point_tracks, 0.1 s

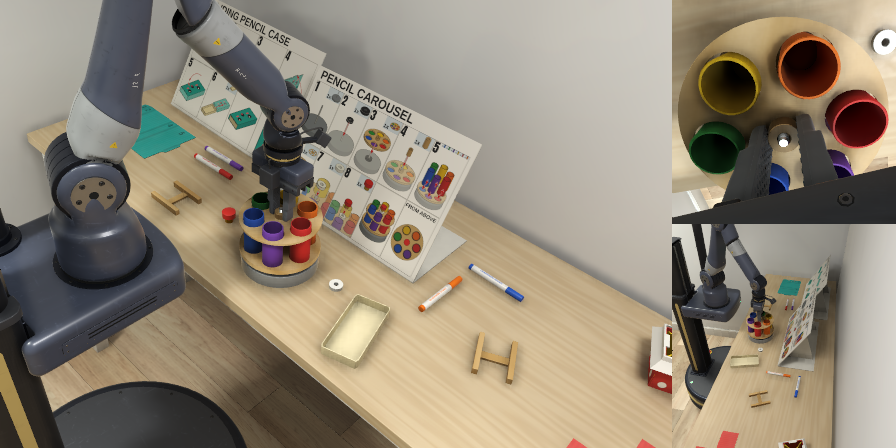R -104 -26 1246, -8 77 63, 78 44 -44, 23. Base. Camera 907, 7 -77 -63
0: (281.9, 156.6, 1.170)
1: (271.9, 204.6, 1.256)
2: (288.7, 214.3, 1.237)
base: (0.000, 0.000, 0.000)

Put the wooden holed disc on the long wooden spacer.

0: (281.9, 158.0, 1.173)
1: (274.1, 207.1, 1.256)
2: (286.5, 214.2, 1.242)
